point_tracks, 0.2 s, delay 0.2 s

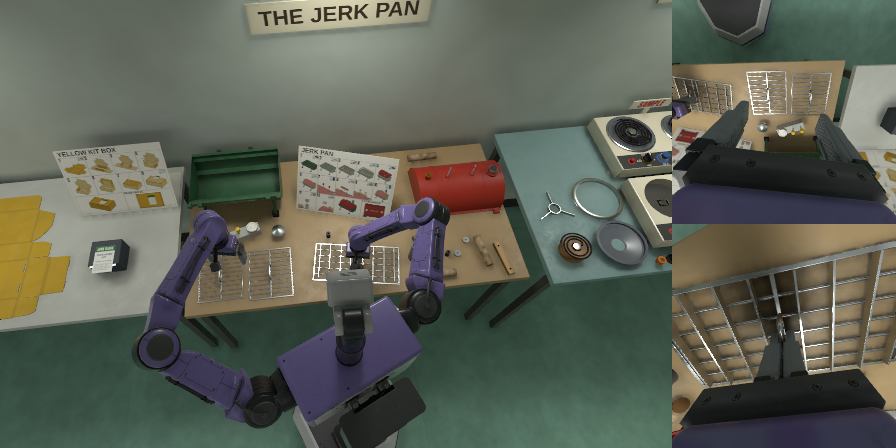R 87 151 1695, 0 49 87, -100 -5 3, 7. L -342 107 1290, 0 48 88, -100 -8 5, 94. Base. Camera 1591, 0 -48 -88
0: (357.2, 246.9, 1.590)
1: (359.3, 259.6, 1.694)
2: (352.7, 259.2, 1.695)
10: (217.0, 239.9, 1.184)
11: (209.1, 255.3, 1.292)
12: (244.5, 258.3, 1.287)
base: (0.000, 0.000, 0.000)

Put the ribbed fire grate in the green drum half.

0: (358.4, 235.1, 1.504)
1: (359.5, 249.2, 1.608)
2: (354.4, 248.9, 1.609)
10: (216.9, 240.0, 1.184)
11: (209.1, 255.4, 1.292)
12: (244.5, 258.4, 1.286)
